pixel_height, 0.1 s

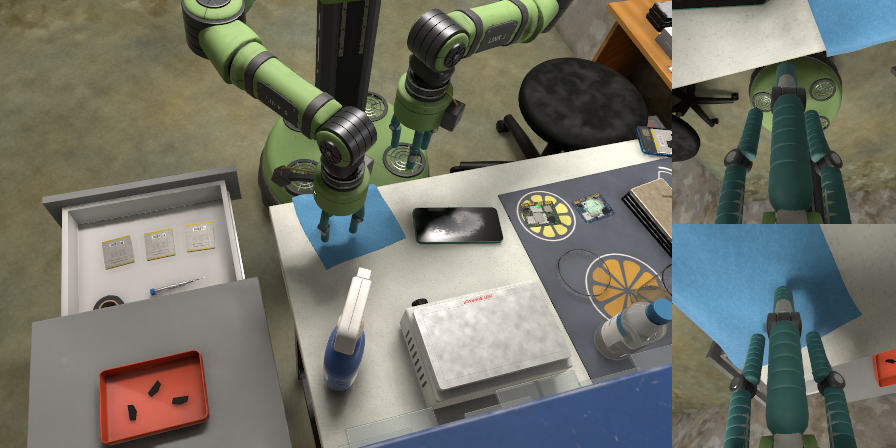R 41 764 455, -1 100 0, 36 0 -93, 45. L 165 695 569, 2 100 0, -89 2 -46, 45. Camera 1051, 5 86 51, 100 -5 0

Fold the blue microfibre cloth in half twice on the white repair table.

R325218305499514500500 L404157342500500500500
